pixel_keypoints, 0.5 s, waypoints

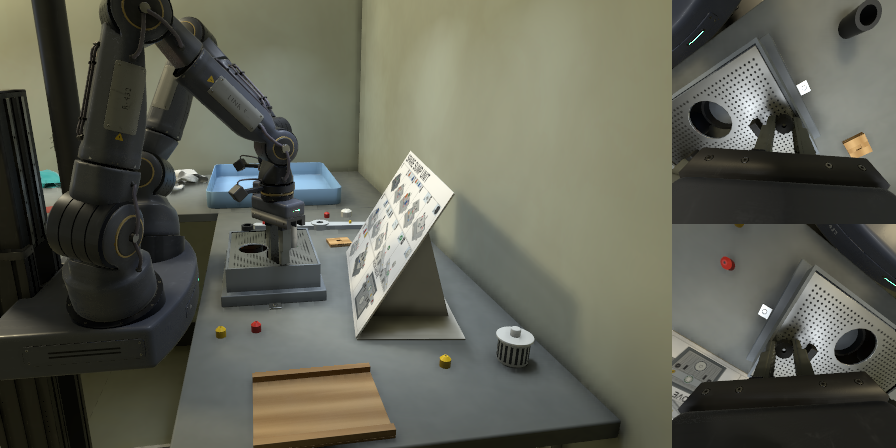R -116 64 995, -1 95 30, -72 -22 66, 23. L -146 7 1175, -1 95 30, 41 -27 87, 23. Base. Camera 451, 1 -95 -30

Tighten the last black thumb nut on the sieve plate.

R441460499451551496435540502 L437430501444498504433508497 B500500500
